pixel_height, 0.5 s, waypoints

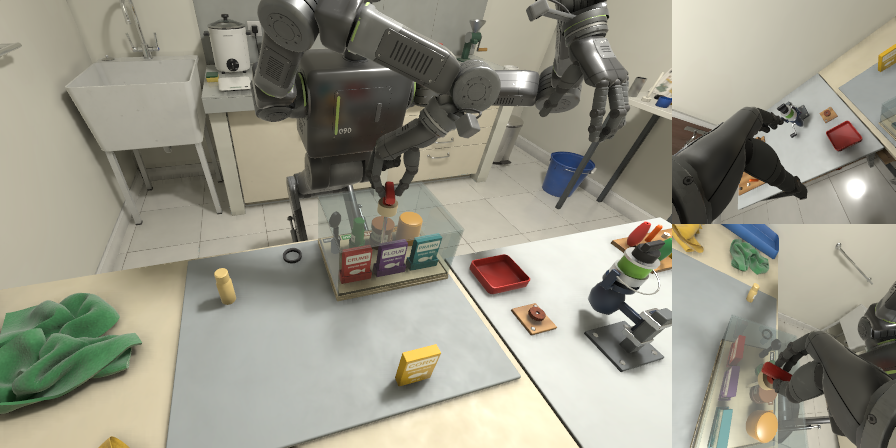R 114 343 525, 0 100 -1, -99 0 13, 17, tips 14 31 125, 24 61 126, 6 63 126, -10 43 56, -22 42 51. L 445 225 585, 0 100 0, -31 0 95, 96, tips 15 12 123, 21 -106 124, 4 -106 125, -13 -107 122, -28 -104 102. Base. Camera 550, 2 64 77, 100 -2 0

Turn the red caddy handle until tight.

R390183220500500500514t501492499i500509499m500507499r500498506l500498504 L569121326500500500500 B501501500
